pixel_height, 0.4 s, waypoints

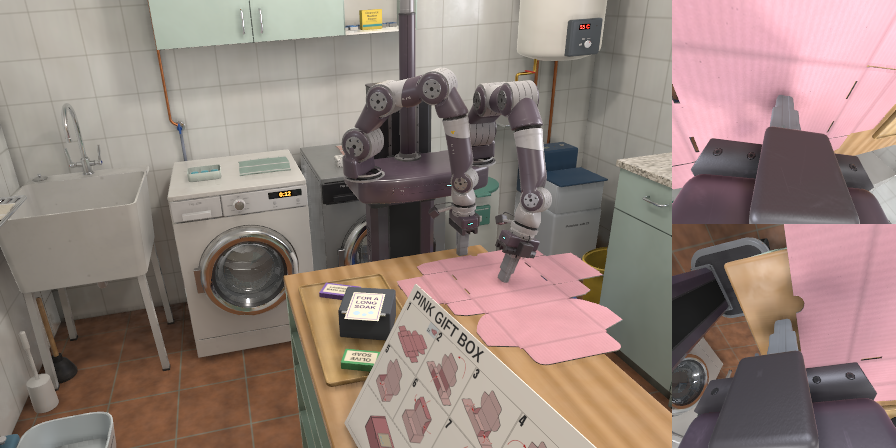R 336 734 1460, 0 100 0, 22 0 -97, 0. L 411 730 1285, -33 94 -8, -92 -34 -21, 0. Base. Camera 746, -2 39 92, 100 6 0

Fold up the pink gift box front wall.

R463252012500500499500 L501279006501500500500 B500500500
